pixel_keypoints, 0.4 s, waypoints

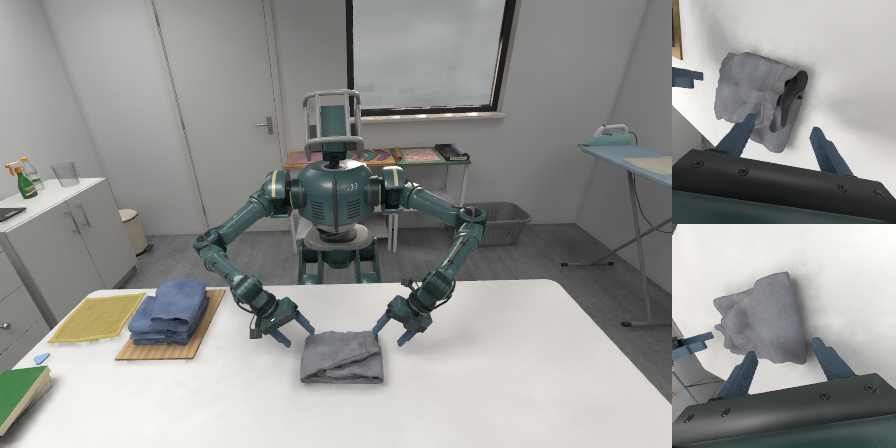R -105 318 945, 59 71 38, -81 52 28, 76. L 148 313 936, -52 75 41, 85 46 24, 76. Base. Camera 803, -4 -89 -46

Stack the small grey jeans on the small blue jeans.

R444648525484674523459694523 L568645528555693526528674526 B500500500
